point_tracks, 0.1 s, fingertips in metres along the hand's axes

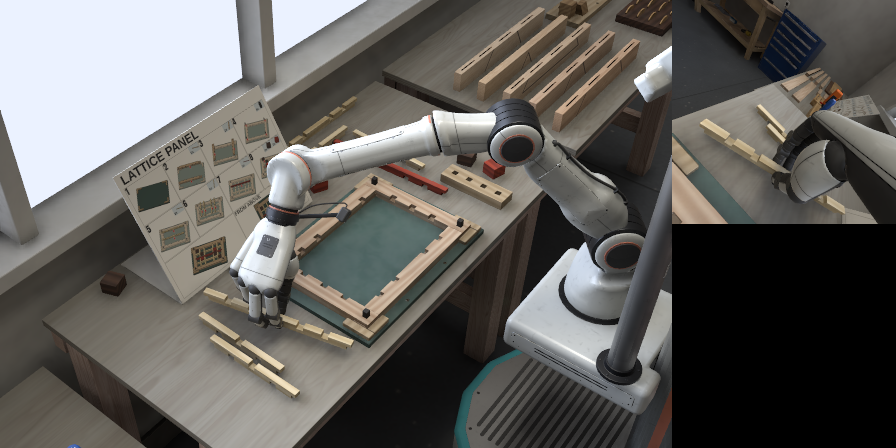R -118 178 1722, 0 75 66, -43 60 -68, 9, tips 21 50 176, 33 80 178, 8 81 177, -14 59 80, -31 59 73. Base. Camera 1318, 0 -74 -67
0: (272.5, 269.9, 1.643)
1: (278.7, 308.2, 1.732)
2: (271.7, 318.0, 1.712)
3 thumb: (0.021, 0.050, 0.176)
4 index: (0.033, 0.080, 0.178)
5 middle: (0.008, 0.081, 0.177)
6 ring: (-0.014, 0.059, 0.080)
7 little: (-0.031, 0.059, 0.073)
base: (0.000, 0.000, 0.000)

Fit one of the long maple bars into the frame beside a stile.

0: (275.9, 255.7, 1.626)
1: (281.2, 296.7, 1.712)
2: (275.8, 303.2, 1.699)
3 thumb: (0.023, 0.063, 0.172)
4 index: (0.032, 0.072, 0.175)
5 middle: (0.008, 0.075, 0.175)
6 ring: (-0.014, 0.061, 0.079)
7 little: (-0.030, 0.059, 0.072)
